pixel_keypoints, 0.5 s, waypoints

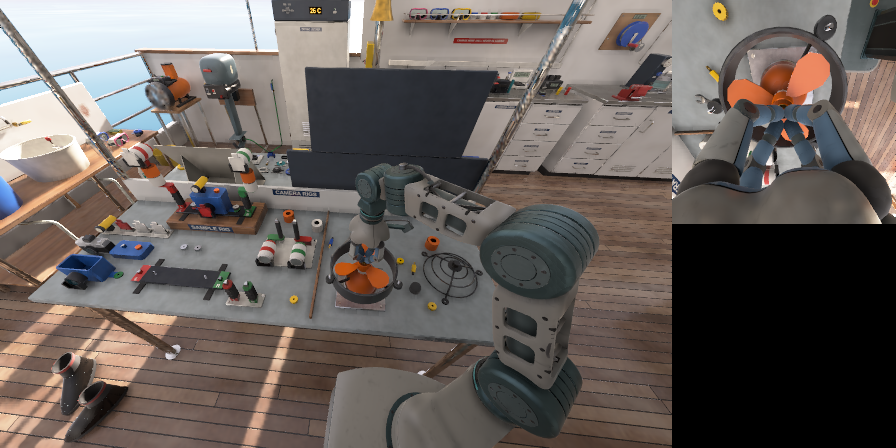R 87 94 674, -1 71 71, -80 42 -43, 7, tips 0 -13 157, 14 0 158, 0 13 158, -13 0 157. Base. Head 9 45. Camera 735, 0 -71 -71

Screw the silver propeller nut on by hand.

R532504500527542501528548500t500501500i499500499m500499500r501500499 B500500500
